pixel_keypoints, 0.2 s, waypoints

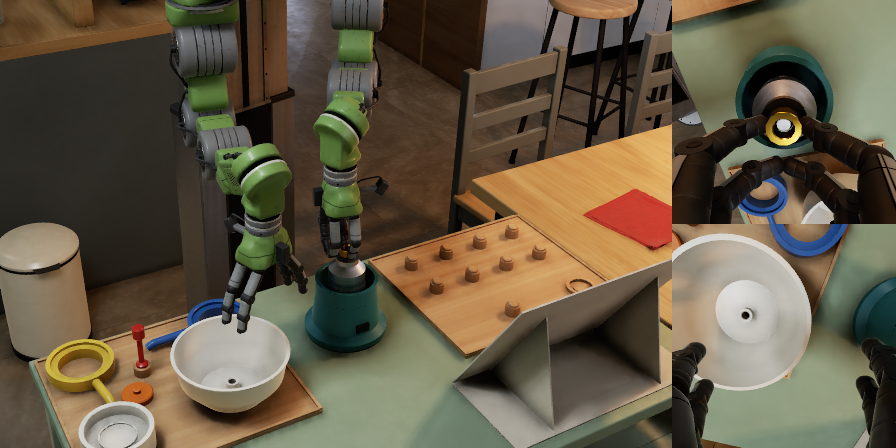R -120 133 1603, -1 85 53, 66 -39 64, 126, tips 18 -74 147, 18 74 147, -18 74 147, -18 -74 147. L 5 47 1737, -2 85 53, 26 51 -82, 23, tips 19 19 146, 18 -20 146, -18 -7 142, -18 6 142. Base. Camera 1144, 2 -85 -53

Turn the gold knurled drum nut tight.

R428526500399643500458586500r500500500 L503450504501540508504527501t500488495i500517493m500504499r500496499 B500500500
